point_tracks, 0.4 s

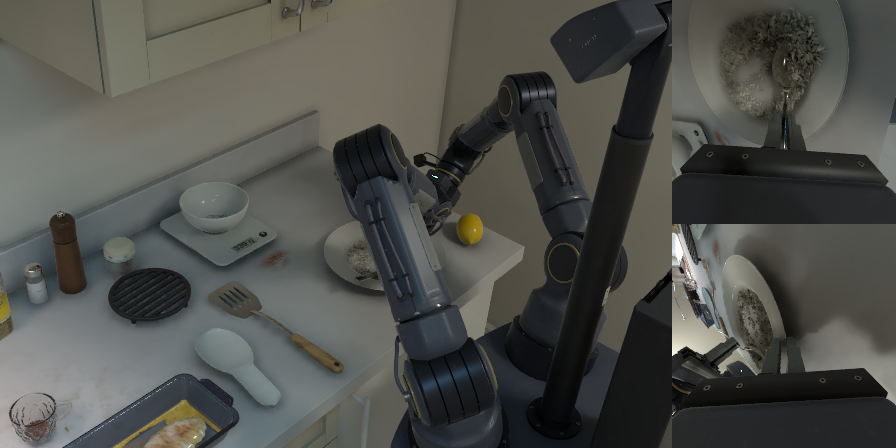R 184 7 1828, -51 85 -12, 38 35 86, 9. L 103 90 1665, -28 59 75, 51 76 -41, 7. Camera 1054, 4 -83 -56
0: (444.0, 180.4, 1.842)
1: (415.4, 223.7, 1.816)
2: (419.3, 228.2, 1.840)
10: (406.4, 233.0, 1.575)
11: (389.4, 272.8, 1.659)
12: (382.2, 262.3, 1.671)

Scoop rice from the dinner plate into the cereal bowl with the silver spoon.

0: (443.8, 180.5, 1.841)
1: (415.5, 224.3, 1.818)
2: (419.1, 228.3, 1.840)
10: (392.3, 225.0, 1.587)
11: (389.3, 272.8, 1.659)
12: (382.6, 267.2, 1.670)
